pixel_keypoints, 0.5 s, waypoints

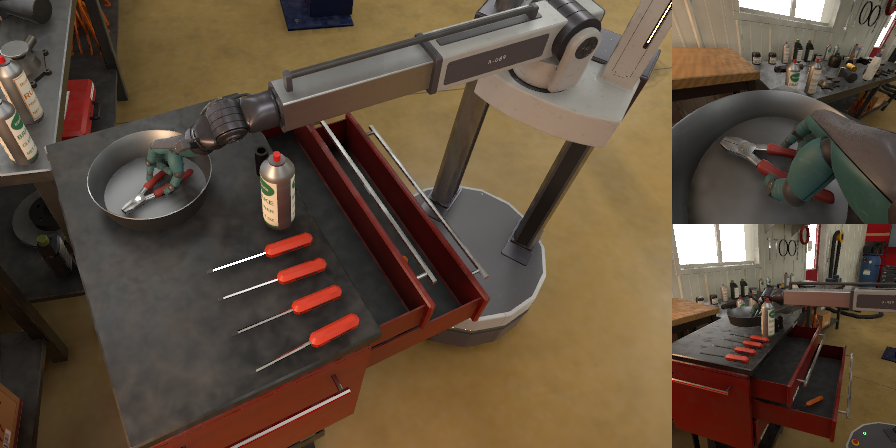R -380 -90 1166, -37 82 43, -78 -52 33, 22, tips 17 18 121, 17 75 123, 6 35 83, -8 31 75, -18 32 67. Camera 1902, 6 -59 -80

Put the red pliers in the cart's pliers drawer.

R335345478325427482317417477t503541483i505456484m501497492r500498493l501499492
